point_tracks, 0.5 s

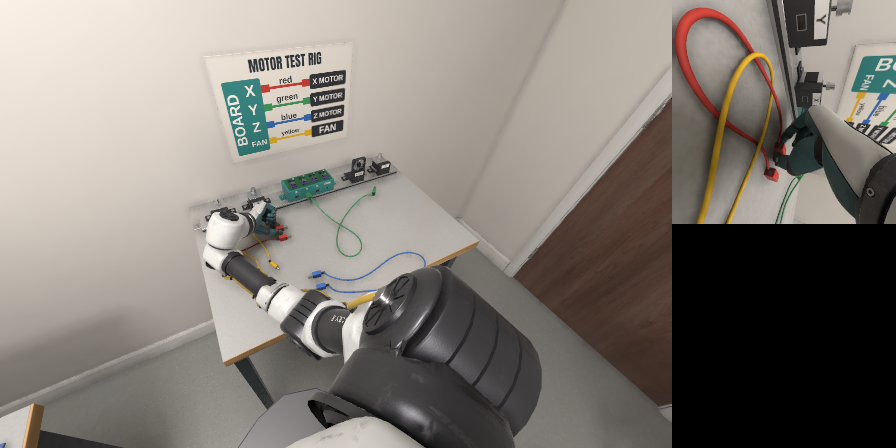R -182 13 844, 64 31 70, -37 -67 64, 6, tips 15 32 125, 15 63 125, 7 43 74, -10 40 66, -21 39 59. Base. Head -58 45. Camera 632, 3 -70 -72
0: (242.2, 214.2, 0.760)
1: (277.3, 230.2, 0.836)
2: (275.3, 224.4, 0.853)
3: (0.015, 0.032, 0.125)
4: (0.015, 0.063, 0.125)
5: (0.007, 0.043, 0.074)
6: (-0.010, 0.040, 0.066)
7: (-0.021, 0.039, 0.059)
base: (0.000, 0.000, 0.000)
head: (-1.011, 0.777)

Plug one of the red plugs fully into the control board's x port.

0: (242.2, 214.2, 0.760)
1: (277.0, 229.5, 0.838)
2: (275.5, 225.1, 0.851)
3: (0.016, 0.039, 0.124)
4: (0.016, 0.056, 0.125)
head: (-1.010, 0.777)
